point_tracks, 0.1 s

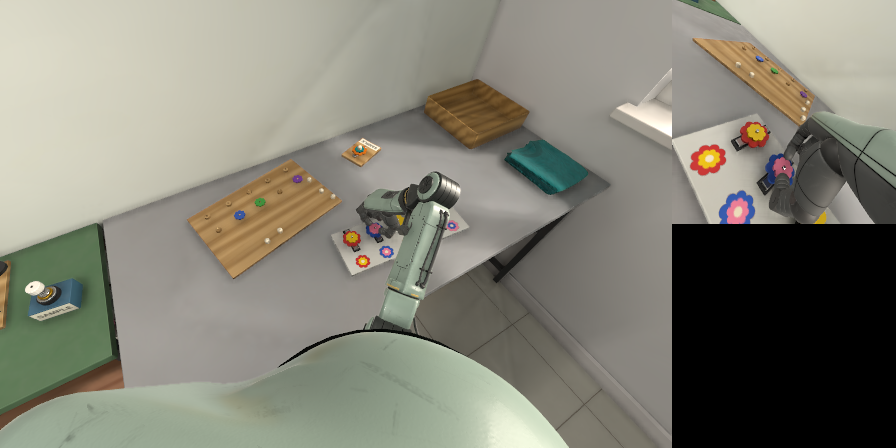R 114 13 871, -2 61 80, -74 -55 40, 13, tips 21 33 129, 23 78 131, 8 54 76, -13 51 67. Base. Head 24 54. Camera 741, 0 -59 -81
0: (379.8, 199.9, 0.775)
1: (378.7, 230.6, 0.864)
2: (369.7, 224.3, 0.878)
3: (0.021, 0.033, 0.129)
4: (0.023, 0.078, 0.131)
5: (0.008, 0.054, 0.076)
6: (-0.013, 0.051, 0.067)
base: (0.000, 0.000, 0.000)
head: (0.420, 0.944)

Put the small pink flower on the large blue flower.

0: (379.7, 200.1, 0.776)
1: (378.5, 230.6, 0.865)
2: (369.9, 224.6, 0.878)
4: (0.023, 0.077, 0.131)
5: (0.008, 0.053, 0.076)
6: (-0.013, 0.051, 0.068)
